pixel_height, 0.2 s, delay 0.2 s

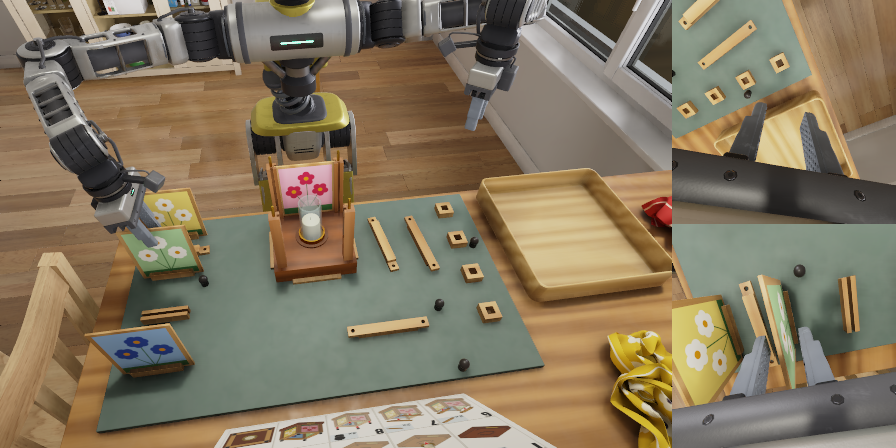R -357 578 482, 17 99 2, 14 0 -99, 30. L 277 448 673, 0 100 0, 52 0 86, 36. Base. Camera 732, 0 75 66, 100 0 0

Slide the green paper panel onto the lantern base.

R152235145500500500500 L474117283 B500500500
